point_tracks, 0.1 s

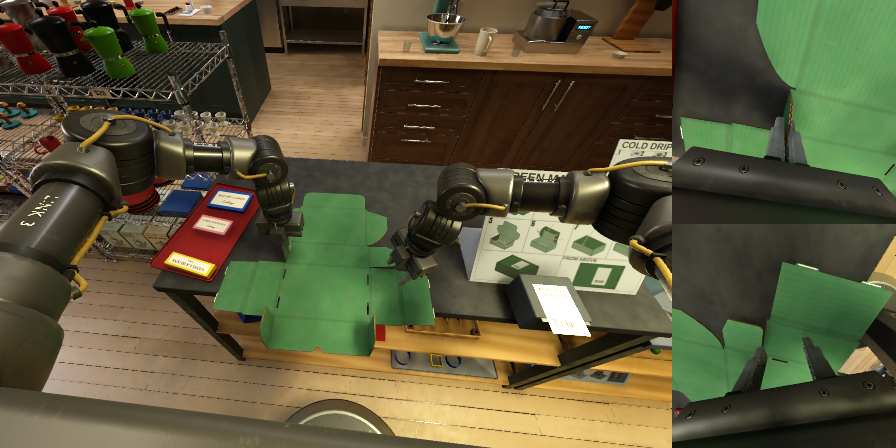R 156 119 684, -20 58 79, 37 79 -49, 50. L -140 61 751, 0 65 76, 100 6 -5, 2. Base. Camera 655, 0 -64 -76
0: (416.6, 245.3, 0.590)
1: (389.8, 258.0, 0.702)
2: (402.9, 281.9, 0.667)
10: (278.3, 216.1, 0.660)
11: (289.1, 244.9, 0.751)
12: (281.3, 244.4, 0.752)
base: (0.000, 0.000, 0.000)

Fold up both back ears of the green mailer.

0: (426.1, 240.2, 0.602)
1: (393.3, 254.1, 0.708)
2: (412.2, 274.6, 0.685)
10: (288.9, 216.6, 0.662)
11: (298.1, 245.3, 0.753)
12: (291.0, 244.8, 0.754)
